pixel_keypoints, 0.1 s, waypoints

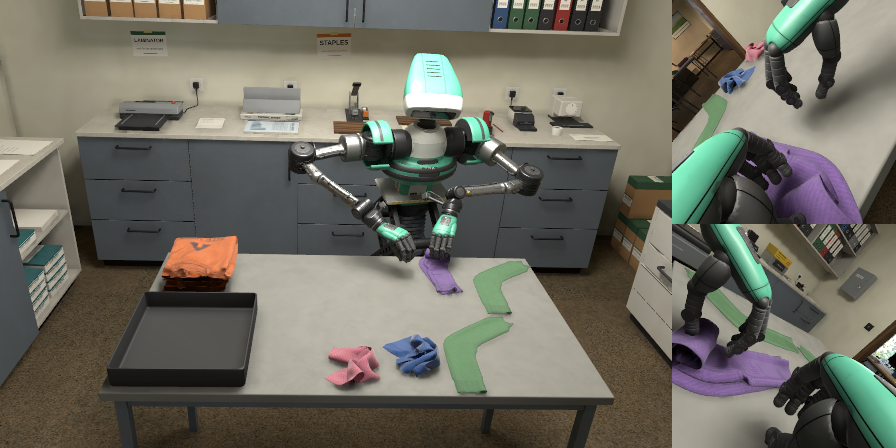R 238 114 1969, 28 93 22, 79 -10 -61, 21, tips 15 29 124, 21 65 125, 4 65 125, -13 65 122, -28 68 110. L 355 101 2028, -7 93 36, 42 -30 86, 38, tips 15 -20 124, 21 -73 125, 4 -73 125, -13 -73 122, -28 -75 109. Base. Camera 1012, 3 -90 -44

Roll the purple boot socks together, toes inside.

R559499499562548501574547498t500501500i500501499m500501501r500500500l500501500 L604491506601537503596543497t500500500i500499500m500499500r500498500l500498500 B501500500
